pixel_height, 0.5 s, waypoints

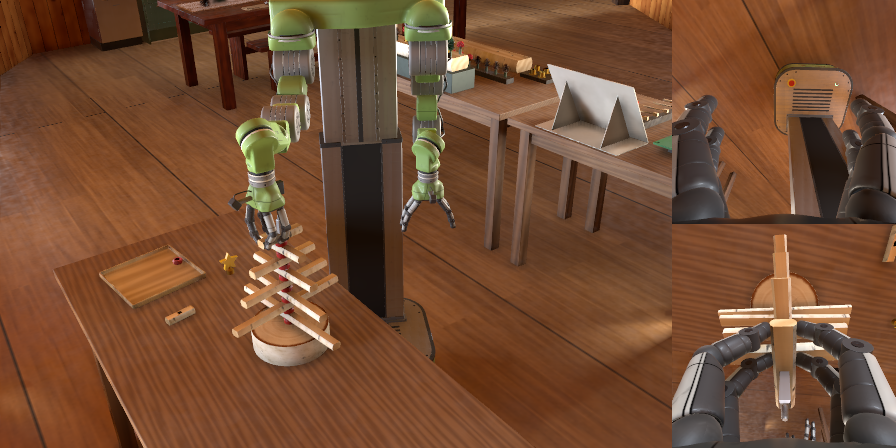R -201 812 1413, 0 100 0, -66 0 75, 20, tips 18 -18 146, 18 18 146, -18 18 145, -18 -18 145. L 223 1041 1863, 0 100 0, -100 0 -5, 126, tips 18 74 147, 18 -74 147, -18 -74 147, -18 74 147. Base. Camera 1131, -3 48 88, 100 6 0

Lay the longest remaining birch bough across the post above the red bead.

R268238319500500500512t500493500i500507501m500507501r500493501 B500500500
